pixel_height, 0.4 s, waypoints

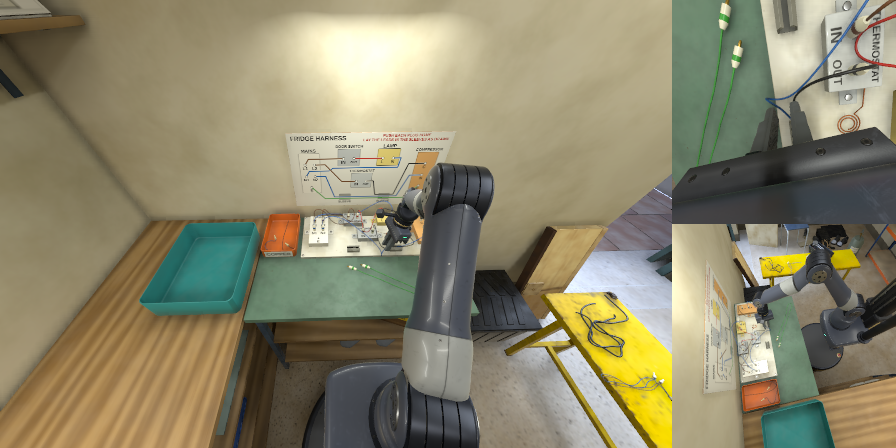R 196 673 554, -27 96 -5, -18 0 98, 18. Base. Head 0 45. Camera 728, 0 71 71, 100 0 0

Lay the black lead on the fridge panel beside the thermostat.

R386242073500546497500 B500500500 E499500
